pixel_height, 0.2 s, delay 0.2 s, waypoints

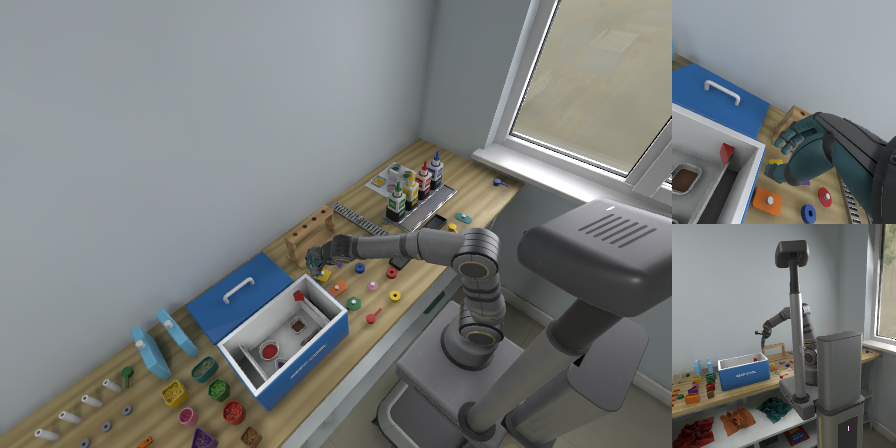R -121 845 585, -19 98 -11, -50 1 87, 24, tips 13 21 105, 20 57 105, 5 58 106. Base. Camera 1059, -5 74 67, 100 6 0

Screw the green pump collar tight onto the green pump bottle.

R297300207505494491501t500500500i500500500m500500500 B500500500
